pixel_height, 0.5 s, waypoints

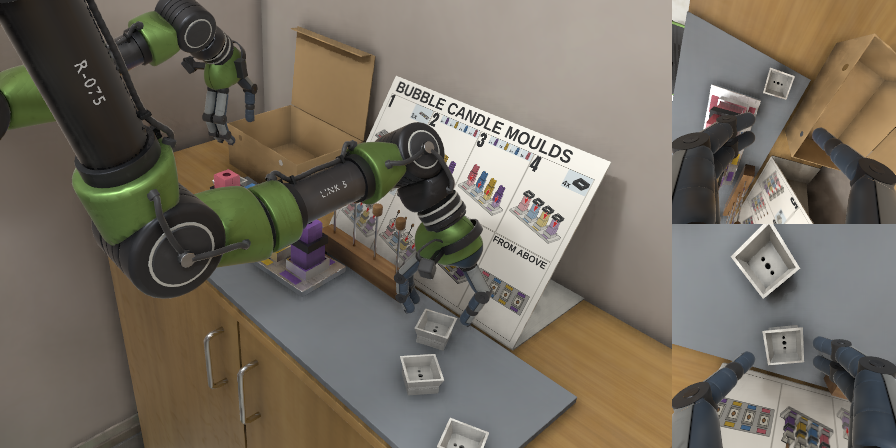R 164 608 736, -1 100 0, -91 -1 42, 63, tips 0 -41 145, 12 39 146, -12 39 147. L -167 512 1131, 13 99 9, 46 -14 88, 63, tips 0 40 145, 12 -39 147, -12 -39 147. Base. Camera 678, 2 54 84, 100 -3 0

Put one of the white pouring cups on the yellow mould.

R436314055500500500494t500503500i500496500m500496500 L236124166499500500501t500500500i500500500m500500500 B500500500
